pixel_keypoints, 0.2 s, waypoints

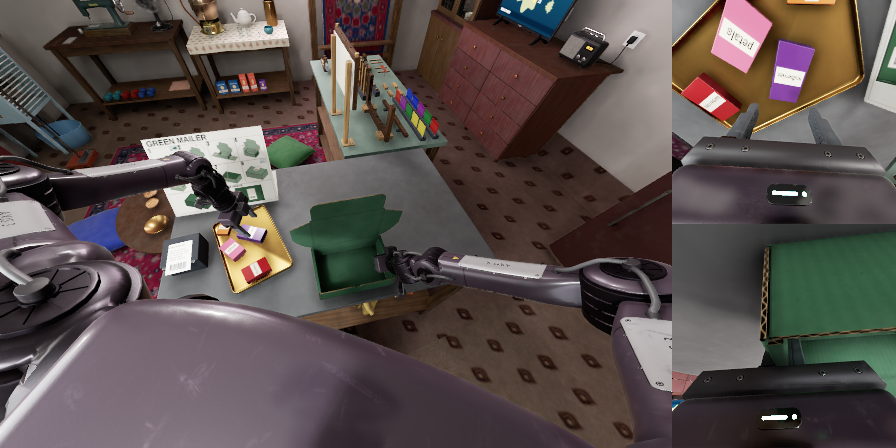R 166 116 801, -12 -1 99, -98 18 -12, 9. L -304 2 790, 21 50 84, 10 -87 49, 71. Base. Head 20 56. Camera 1539, 0 -56 -83

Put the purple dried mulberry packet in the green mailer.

R558555500548545499542548501 L389466517413480513404512516 B500500500 E499500
